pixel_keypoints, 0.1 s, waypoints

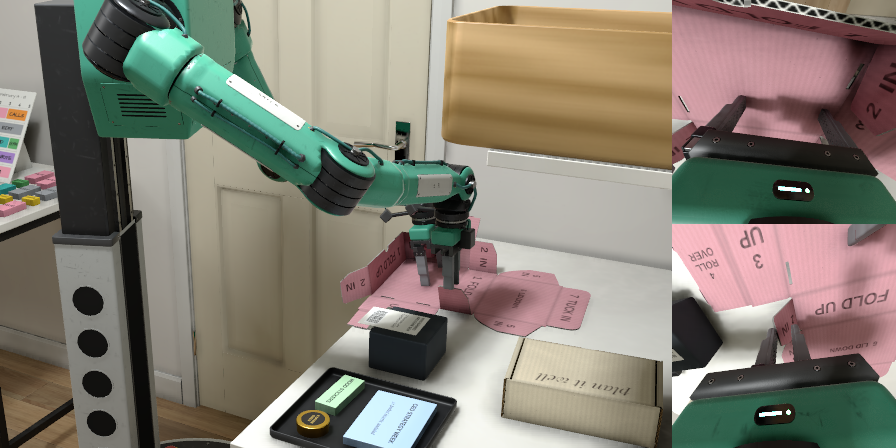R 236 116 1655, 4 96 29, 46 -27 85, 21. L 225 109 1857, 17 95 26, 43 -31 85, 108. Base. Camera 749, 1 -94 -34

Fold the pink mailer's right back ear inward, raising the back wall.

R614514503614599508619591501 L587509503604568504583599502 B500500499
